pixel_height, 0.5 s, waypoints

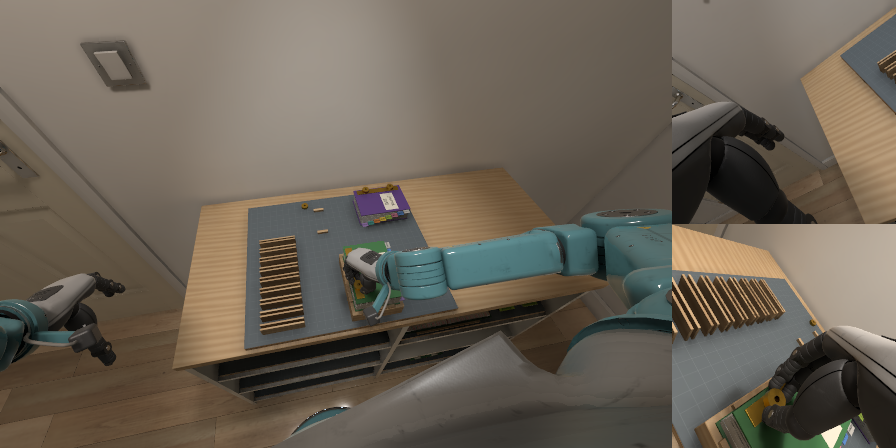R 52 543 277, -1 100 0, -55 -1 84, 13, tips 14 33 124, 24 62 125, 7 61 125. L -357 427 154, 0 100 0, 39 0 -92, 96, tips 15 12 123, 21 -106 124, 4 -106 125. Base. Head -23 50. Camera 663, 0 77 64, 100 0 0

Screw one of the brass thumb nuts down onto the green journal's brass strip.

R359283119501545500487t504513496i499494498m500494498 L110319236 B500500500 E500500
